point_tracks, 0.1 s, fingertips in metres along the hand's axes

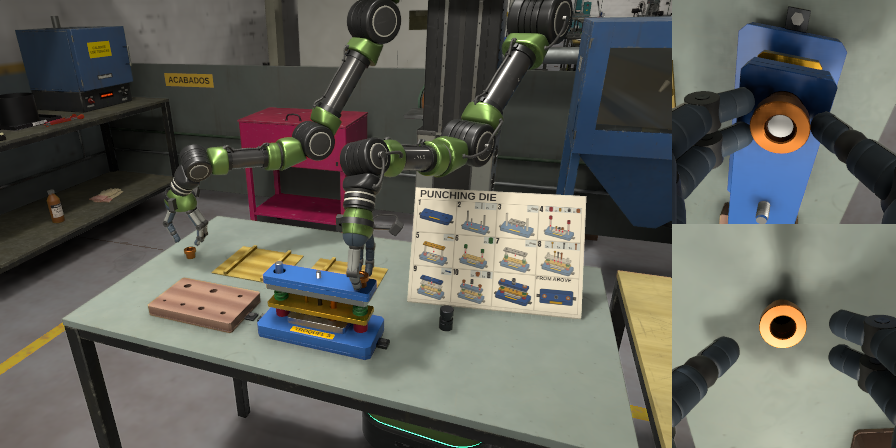R -423 40 1428, 7 92 39, 96 5 -27, 54, tips 0 -36 145, 12 35 147, -12 35 147. L 48 105 1004, 5 89 46, -27 46 -85, 33, tips 0 25 144, 12 -26 146, -12 -26 146. Base. Camera 1540, -2 -92 -40
0: (178.9, 197.7, 1.380)
1: (175.7, 236.3, 1.438)
2: (198.4, 237.7, 1.418)
3 thumb: (0.000, -0.036, 0.145)
4 index: (0.012, 0.035, 0.147)
5 middle: (-0.012, 0.035, 0.147)
10: (357.1, 222.2, 0.948)
11: (355.7, 282.5, 0.981)
12: (361.9, 268.0, 1.026)
13 thumb: (0.000, 0.025, 0.144)
14 index: (0.012, -0.026, 0.146)
15 middle: (-0.012, -0.026, 0.146)
base: (0.000, 0.000, 0.000)

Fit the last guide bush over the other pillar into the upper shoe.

0: (178.8, 197.8, 1.380)
1: (175.6, 236.5, 1.438)
2: (198.3, 237.8, 1.418)
5 middle: (-0.012, 0.036, 0.147)
10: (357.4, 221.4, 0.947)
11: (355.9, 282.2, 0.979)
12: (362.4, 267.0, 1.026)
13 thumb: (0.000, 0.027, 0.145)
14 index: (0.012, -0.025, 0.146)
